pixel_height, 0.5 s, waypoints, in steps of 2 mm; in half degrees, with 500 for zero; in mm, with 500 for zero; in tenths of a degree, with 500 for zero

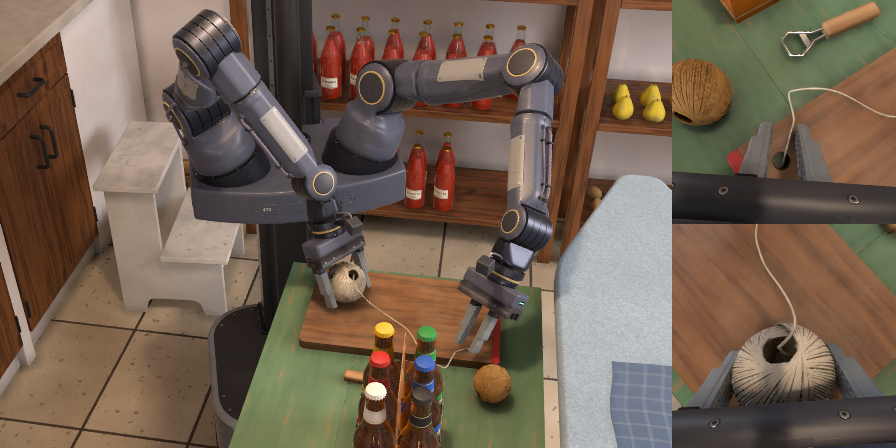R 19 1063 1298, 28 92 -29, -72 0 -69, 79. L 229 1060 1152, -42 82 -39, -67 0 74, 22. Base. Camera 1884, 0 57 82, 100 0 0

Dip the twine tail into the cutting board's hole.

R347290410499500499531 L476317431508494492500 B500500500
